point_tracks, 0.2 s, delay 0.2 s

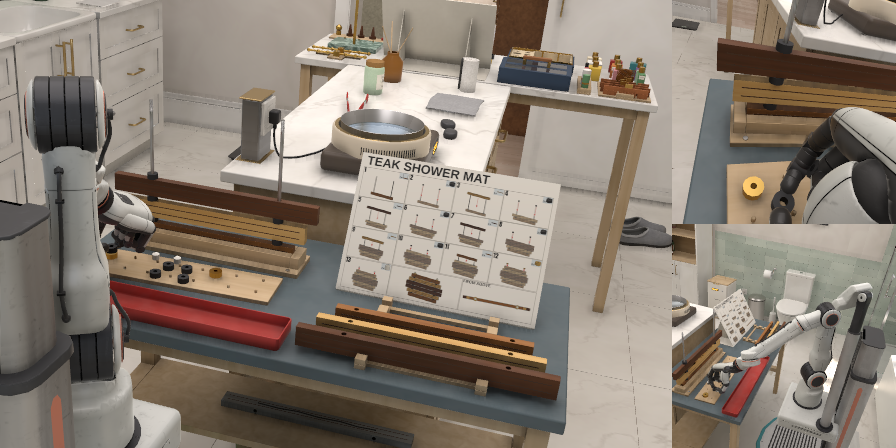R -474 57 1763, -31 74 59, 68 -25 68, 7, tips 24 46 154, 26 84 156, 9 64 89, -14 60 80, -31 60 72. Base. Camera 856, 7 -91 -41
0: (120.4, 207.2, 1.693)
1: (105.7, 251.8, 1.754)
2: (116.8, 248.2, 1.773)
3: (0.024, 0.046, 0.154)
4: (0.026, 0.084, 0.156)
5: (0.009, 0.064, 0.089)
6: (-0.014, 0.060, 0.080)
7: (-0.031, 0.060, 0.072)
base: (0.000, 0.000, 0.000)

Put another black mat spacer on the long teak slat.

0: (152.9, 182.9, 1.676)
1: (137.0, 228.8, 1.737)
2: (144.5, 226.1, 1.752)
3: (0.025, 0.051, 0.152)
4: (0.026, 0.079, 0.154)
5: (0.009, 0.064, 0.090)
6: (-0.014, 0.060, 0.079)
7: (-0.030, 0.059, 0.073)
